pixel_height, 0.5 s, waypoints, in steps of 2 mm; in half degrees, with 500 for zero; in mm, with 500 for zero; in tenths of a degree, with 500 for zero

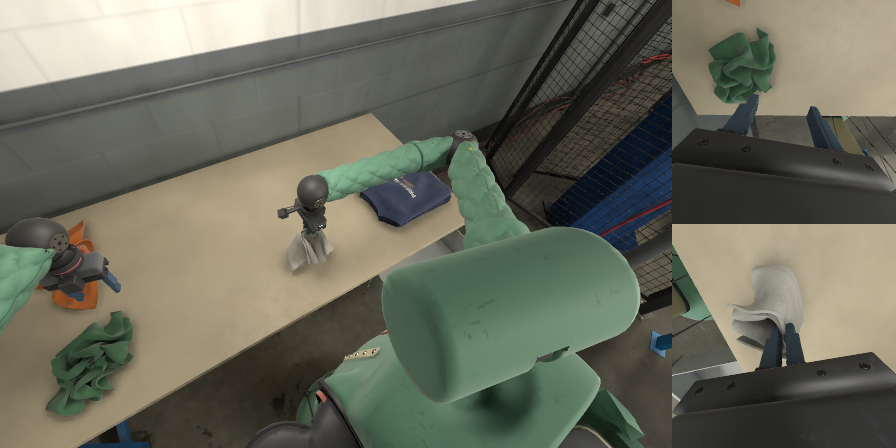R -16 838 552, -6 100 8, -56 -10 82, 7. L -512 756 287, 3 100 -9, 95 0 32, 68. Base. Camera 1828, 7 82 57, 100 -9 0

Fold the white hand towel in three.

R310224502499500499499 L097290536 B500500500
